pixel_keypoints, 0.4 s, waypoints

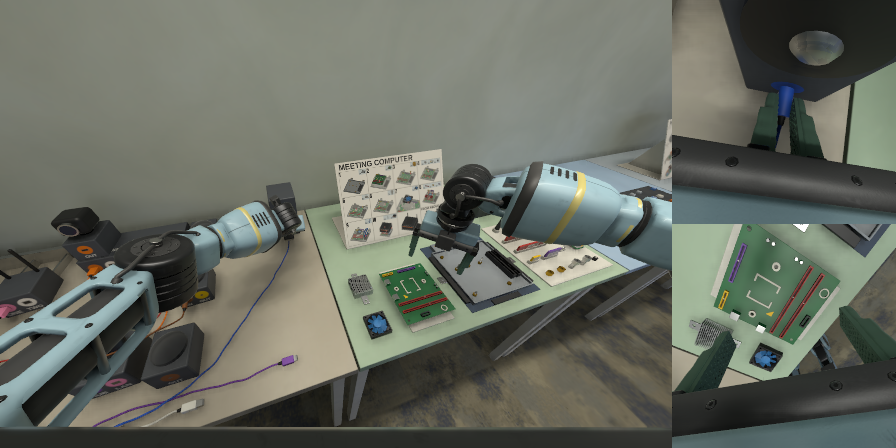R 248 89 558, 0 76 65, 87 32 -38, 106. L -176 26 816, -18 19 97, 96 -19 21, 13. Base. Head 0 40. Camera 591, 0 -77 -64

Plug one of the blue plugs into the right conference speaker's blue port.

R613497503573538502624566502 L449499508453507505447509508 B500500500
